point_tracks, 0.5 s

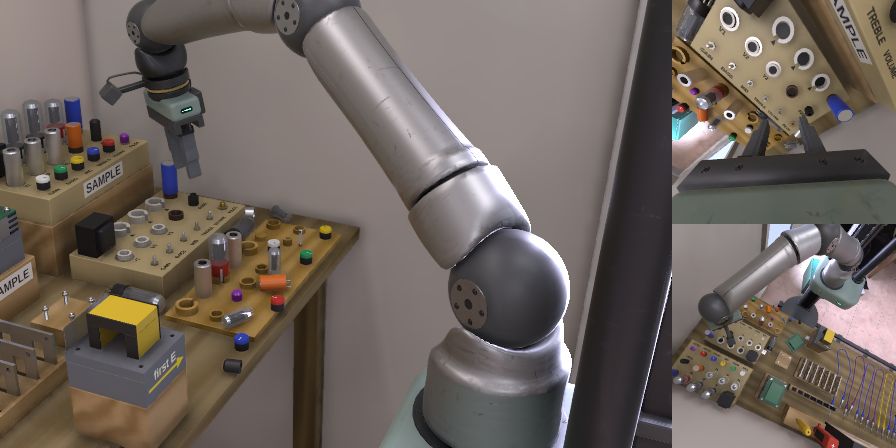R -235 -93 1351, 13 87 48, -54 -34 77, 42. Camera 660, 3 -90 -44
0: (168.6, 91.8, 1.294)
1: (193.8, 169.4, 1.327)
2: (177.8, 158.1, 1.375)

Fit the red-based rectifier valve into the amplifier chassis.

0: (185.1, 105.3, 1.249)
1: (222.4, 182.0, 1.274)
2: (185.0, 186.1, 1.293)
